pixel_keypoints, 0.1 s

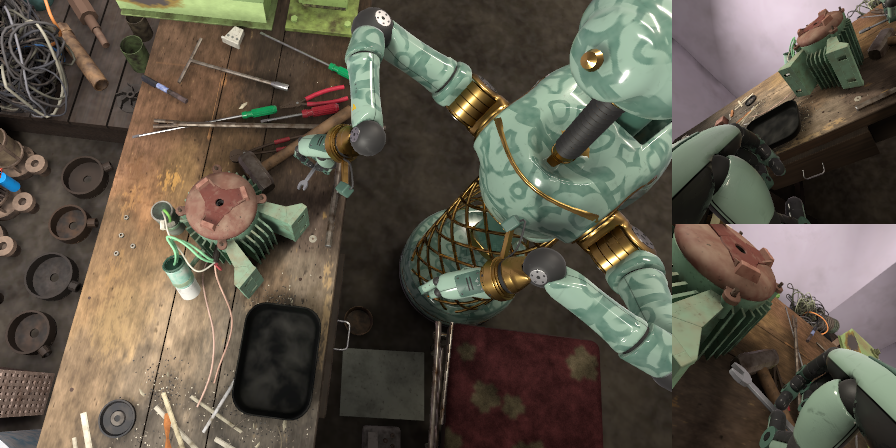R -43 -112 979, -1 32 95, -88 -45 14, 0, tips 15 28 90, 16 43 92, 6 37 54. L 183 106 869, -6 19 98, 97 -24 10, 15, tips 14 -19 90, 15 -56 91, 5 -37 62. Camera 1023, 0 -32 -95

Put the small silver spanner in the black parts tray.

R476383460482431465472425464t500503499i501495497m500500501 L632600499620600500598606500t500500500i499497501
